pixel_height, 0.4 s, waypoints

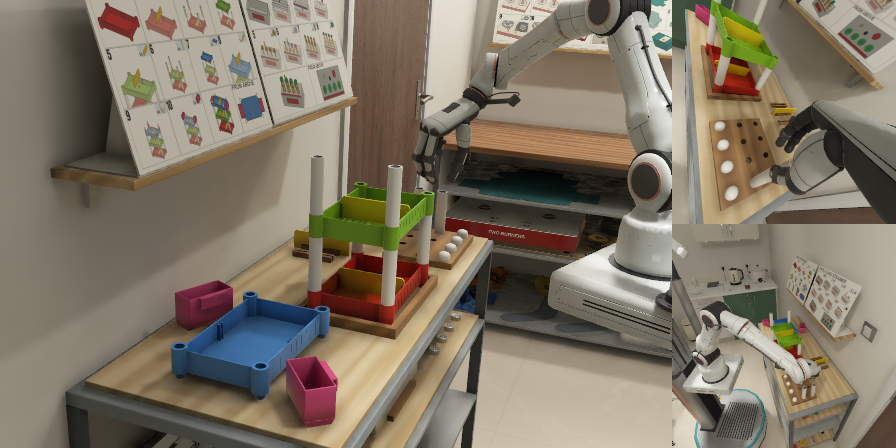R 279 481 1872, -5 100 -2, -93 -5 -37, 35, tips 21 38 176, 33 95 178, 9 94 177, -14 57 94, -30 55 84. Base. Camera 667, 1 31 95, 100 -3 0

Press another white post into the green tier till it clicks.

R443180166500499499500t500500500i500500500m500500500r500500499l500500500 B500500500
